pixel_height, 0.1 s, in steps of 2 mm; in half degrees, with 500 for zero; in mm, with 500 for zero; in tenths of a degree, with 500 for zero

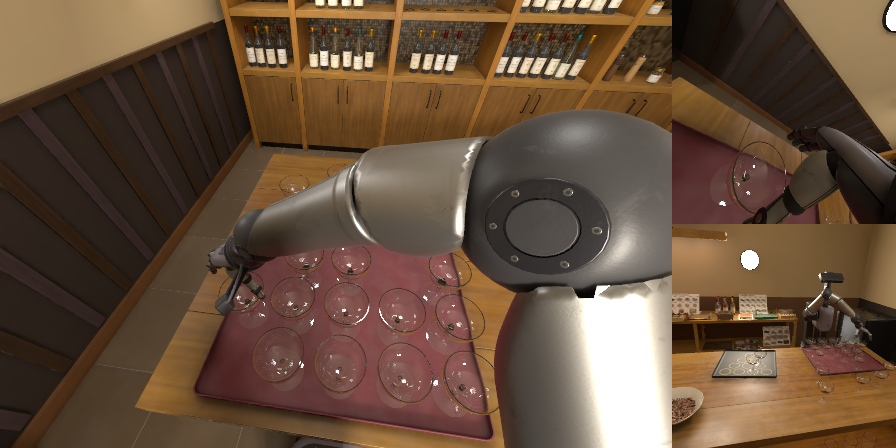R -187 431 259, 0 100 -1, -86 1 50, 81, tips 12 -19 99, 18 97 100, 4 98 101, -10 98 97. Base. Camera 1497, 0 72 69, 100 0 0

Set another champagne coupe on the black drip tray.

R232284532500496500500t500500500i500501500m500500500r500500500 B500500500
